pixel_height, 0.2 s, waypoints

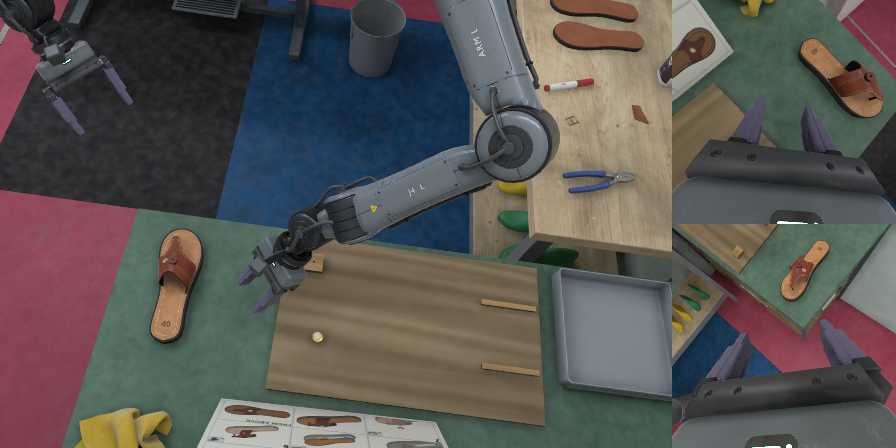R -372 862 655, 45 78 -43, -74 6 -67, 94. L -76 1004 354, -52 80 -30, -51 0 86, 52. Base. Camera 1119, 7 89 45, 100 -8 0

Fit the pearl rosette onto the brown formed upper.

R101112257 L299314115501469499500 B500500500
